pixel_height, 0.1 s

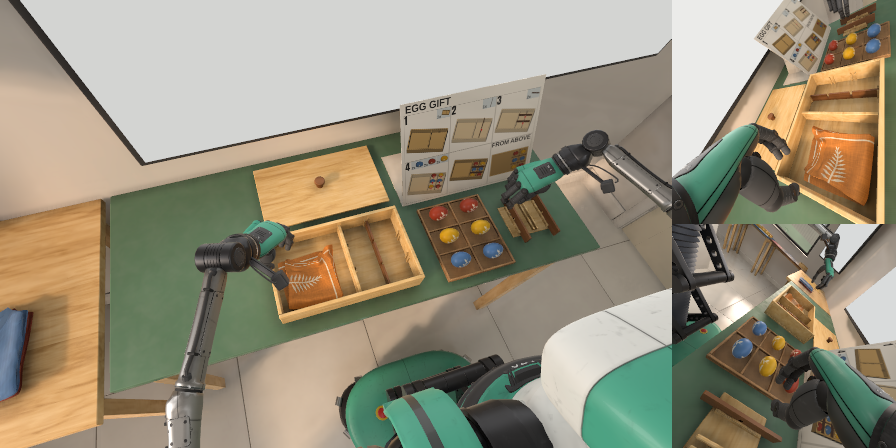R 494 811 489, -10 99 -3, -95 -11 -28, 22, tips 15 28 124, 24 65 125, 6 65 125, -10 40 66, -22 39 60. L -125 736 301, 0 100 0, -46 0 -89, 42, tips 15 -18 124, 24 -75 125, 7 -75 125, -10 -40 66, -21 -39 60. Base. Camera 909, 1 89 46, 100 -1 0

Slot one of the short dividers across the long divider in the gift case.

R520201078500501500501t500500500r500500499l500500500 L277254172500500500501t500500500r500500500l500500500 B500500500
